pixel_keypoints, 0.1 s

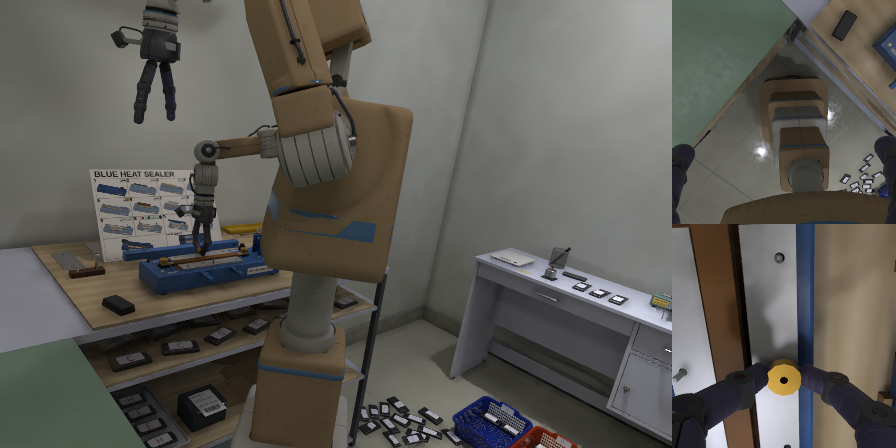R -423 79 1453, -14 96 25, -62 -29 73, 17, tips 0 -17 146, 0 17 146. L -337 -205 874, -15 96 25, 3 -25 97, 126, tips 0 75 146, 0 -74 147. Base. Camera 600, 15 -96 -25

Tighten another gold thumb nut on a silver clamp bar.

R367480499366537503362533495t500502499i500497499 L324236500
